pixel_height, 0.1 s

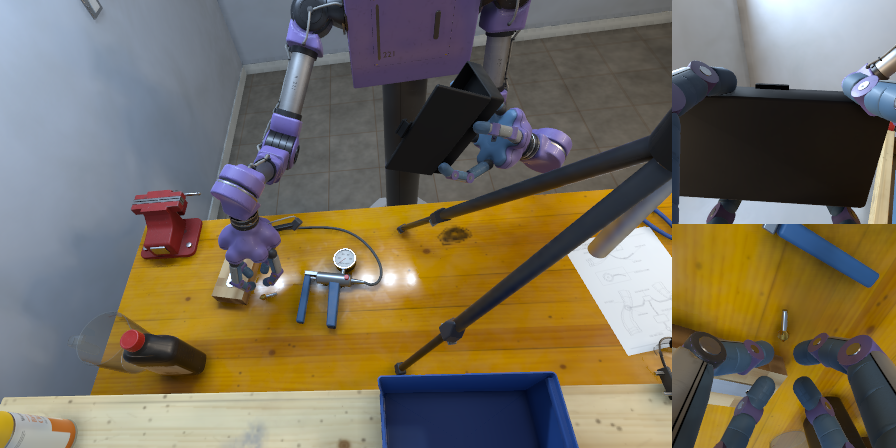R -304 802 381, -13 96 -26, -42 -29 -86, 33, tips 0 -27 179, 26 0 179, 0 26 178, -26 0 179. L 161 543 559, -85 -51 -13, -46 60 66, 142, tips 0 83 180, 78 10 180, -4 -79 180, -81 -8 179. Camera 895, -11 84 54, 99 14 0

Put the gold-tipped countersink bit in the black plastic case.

R260282070511513505501t500499500i501500500m500500500r500500500 L452125353500500500486t500481499i471490497m507531497r534506497
